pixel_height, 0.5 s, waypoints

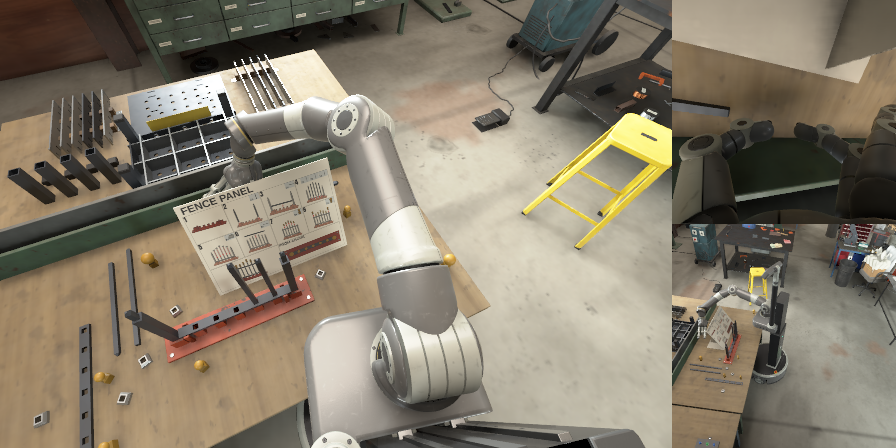R -311 829 603, -23 96 -16, -80 -28 -54, 24, tips 0 -25 158, 30 122 159, 0 23 160, -30 124 157. Base. Head -10 58. Camera 888, 0 85 53, 100 0 0

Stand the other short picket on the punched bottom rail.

R245205032500500500501t500500500i500503497m500501500r500500500 B500500500
